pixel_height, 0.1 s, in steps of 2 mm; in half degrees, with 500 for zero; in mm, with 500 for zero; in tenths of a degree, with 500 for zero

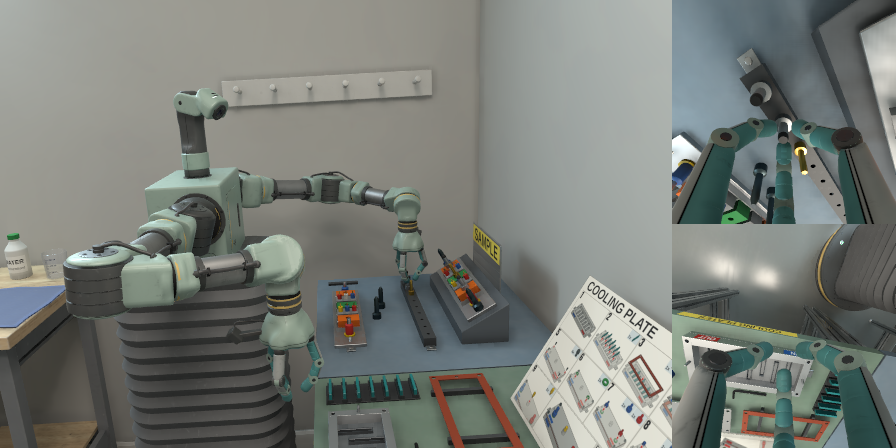R -108 517 867, 0 100 0, 29 0 96, 30, tips 0 -22 147, 20 12 147, -20 12 147. L 195 589 1593, 0 100 0, 100 0 3, 20, tips 0 18 146, 15 -9 146, -16 -9 147. Base. Camera 1502, -1 25 97, 100 6 0

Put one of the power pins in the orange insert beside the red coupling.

R291385492500500500501i500500500m501500500 L408279452500500500499t500499500i500500500m500500500 B500500500
